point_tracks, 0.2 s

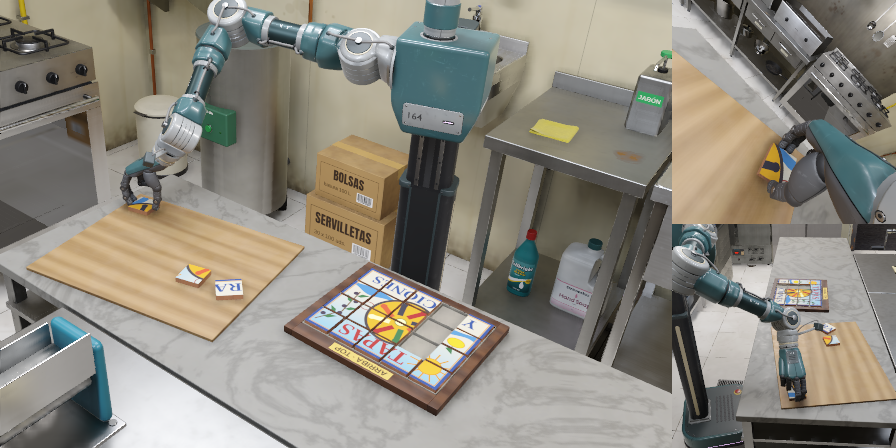R -458 -53 1706, -7 85 52, -93 -24 28, 49, tips 15 15 124, 24 80 125, 6 80 125, -10 40 63, -21 39 56. Base. Camera 897, 6 -85 -52
0: (138.8, 155.3, 1.644)
1: (155.2, 204.2, 1.696)
2: (130.2, 197.4, 1.716)
3: (0.015, 0.015, 0.124)
4: (0.024, 0.080, 0.125)
5: (0.006, 0.080, 0.125)
6: (-0.010, 0.040, 0.063)
7: (-0.021, 0.039, 0.056)
base: (0.000, 0.000, 0.000)

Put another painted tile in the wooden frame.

0: (138.6, 154.9, 1.643)
1: (152.2, 203.1, 1.698)
2: (132.7, 197.8, 1.713)
3: (0.016, 0.029, 0.122)
4: (0.023, 0.071, 0.124)
5: (0.006, 0.071, 0.123)
6: (-0.010, 0.040, 0.060)
7: (-0.020, 0.040, 0.055)
